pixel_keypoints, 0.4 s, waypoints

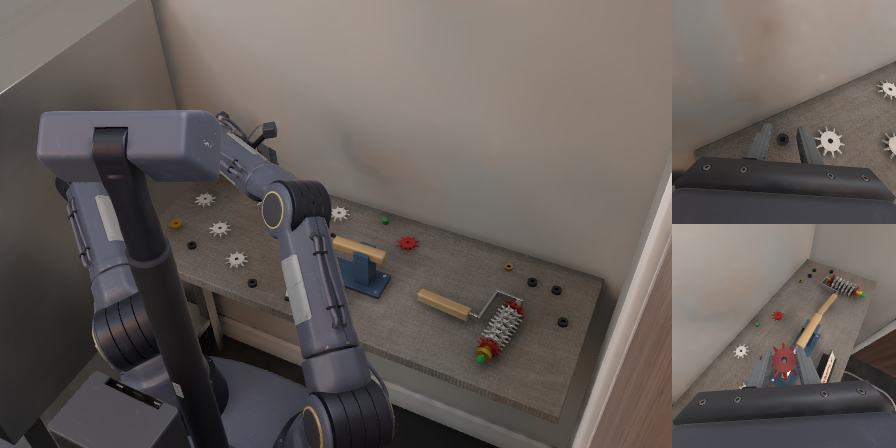R -75 -68 1482, 75 43 51, 15 64 -75, 33. L -226 -139 1805, 60 27 75, 53 57 -63, 36. Base. Camera 1192, -4 -72 -69

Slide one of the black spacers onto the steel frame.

R419415506464451498464460515 L377406512 B500500500
